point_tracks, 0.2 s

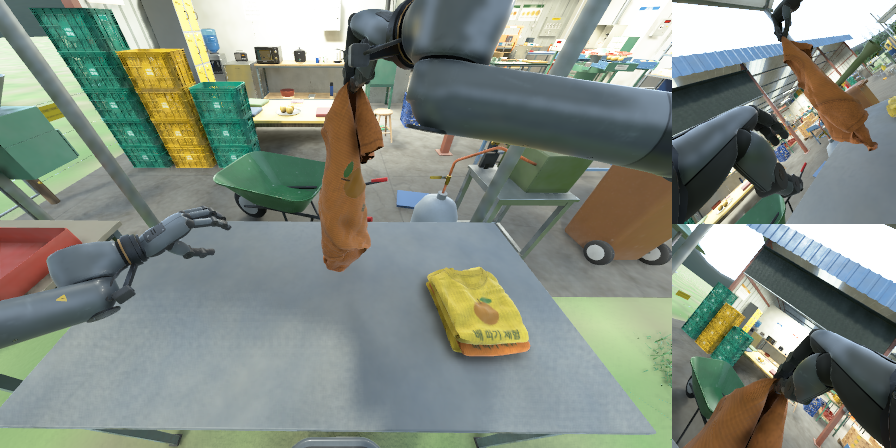R 29 -254 394, -22 16 96, -26 -96 10, 0, tips 15 38 124, 24 48 124, 6 50 126, -13 48 121. L -292 34 546, 50 20 84, -50 86 10, 60, tips 17 -8 124, 27 -85 124, 6 -85 124, -16 -85 121. Base. Head 0 42. Camera 671, 0 -74 -67
0: (379.4, 3.7, 0.279)
1: (352.7, 83.7, 0.393)
2: (349.7, 73.5, 0.395)
3: (0.015, 0.038, 0.124)
4: (0.024, 0.048, 0.124)
5: (0.006, 0.050, 0.126)
6: (-0.013, 0.048, 0.121)
10: (157.2, 228.2, 0.445)
11: (207.6, 251.0, 0.550)
12: (222.4, 223.0, 0.542)
13: (0.017, -0.008, 0.124)
14: (0.027, -0.085, 0.124)
15: (0.006, -0.085, 0.124)
16: (-0.016, -0.085, 0.121)
base: (0.000, 0.000, 0.000)
head: (-0.001, 0.733)

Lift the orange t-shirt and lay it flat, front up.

0: (382.6, 3.2, 0.279)
1: (353.3, 83.3, 0.393)
2: (349.8, 73.1, 0.395)
3: (0.023, 0.078, 0.101)
4: (0.022, 0.026, 0.112)
5: (0.006, 0.035, 0.117)
10: (158.5, 224.3, 0.448)
11: (208.6, 250.0, 0.549)
12: (223.6, 221.4, 0.544)
15: (0.006, -0.086, 0.124)
